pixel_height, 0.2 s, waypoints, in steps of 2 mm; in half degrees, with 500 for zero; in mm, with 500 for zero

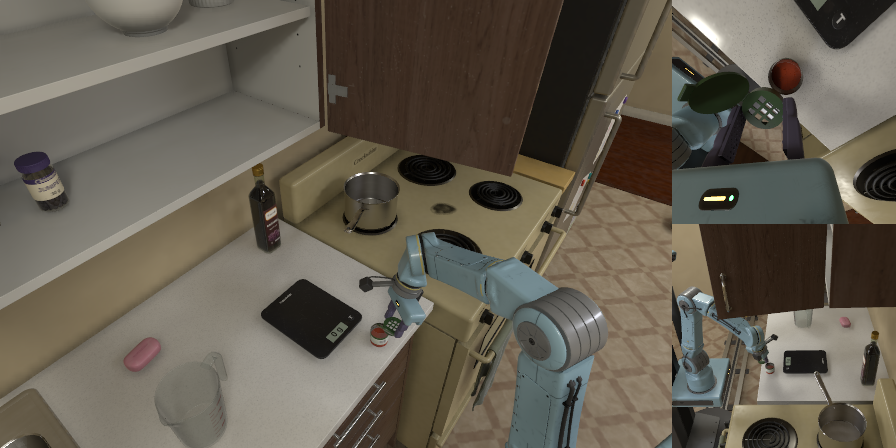R 118 808 640, -30 95 -9, -30 -1 95, 44. Camera 1809, -1 64 77, 100 1 0

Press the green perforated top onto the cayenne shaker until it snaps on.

R394314498500505500489
